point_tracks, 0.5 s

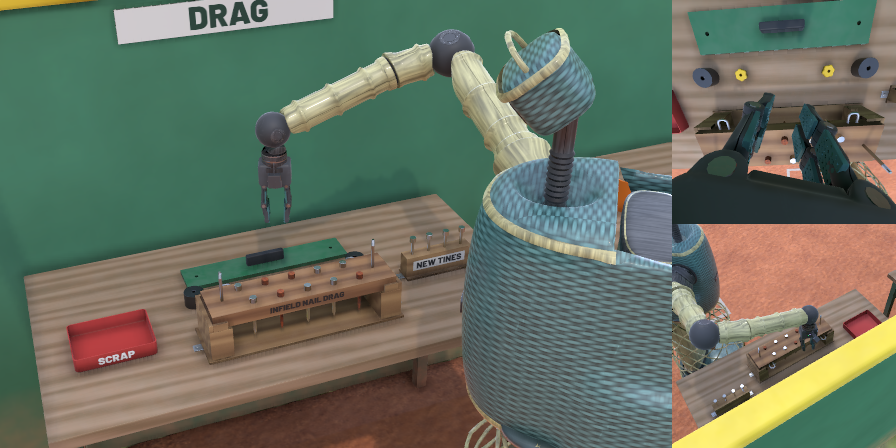R -152 -31 2220, 1 86 51, 100 -2 2, 36. Camera 2116, 0 -86 -51
0: (273.9, 169.2, 2.159)
1: (265.0, 211.1, 2.220)
2: (286.7, 210.7, 2.221)

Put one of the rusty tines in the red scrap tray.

0: (287.1, 205.3, 2.091)
1: (279.0, 250.5, 2.139)
2: (298.9, 244.3, 2.163)
